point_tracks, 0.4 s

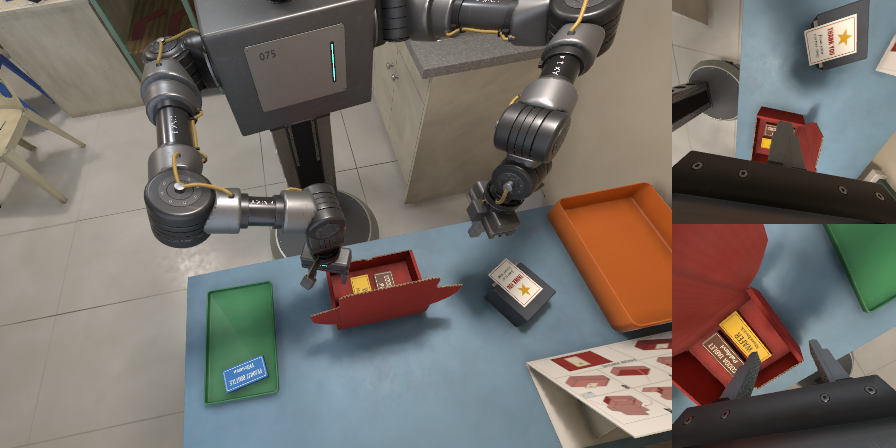R -18 133 868, 4 56 83, -98 -14 15, 68. L 309 16 758, -3 50 86, 18 85 -49, 0. Base. Camera 1717, -6 -49 -87
0: (324.8, 252.2, 0.769)
1: (344.9, 278.2, 0.861)
2: (311.3, 272.5, 0.874)
10: (497.5, 200.0, 0.654)
11: (475.6, 234.2, 0.753)
12: (472.1, 226.5, 0.762)
base: (0.000, 0.000, 0.000)

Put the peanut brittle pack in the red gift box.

0: (288.9, 264.9, 0.755)
1: (309.7, 294.5, 0.843)
2: (280.3, 278.7, 0.867)
10: (497.6, 200.0, 0.654)
11: (475.7, 234.2, 0.753)
12: (472.2, 226.4, 0.763)
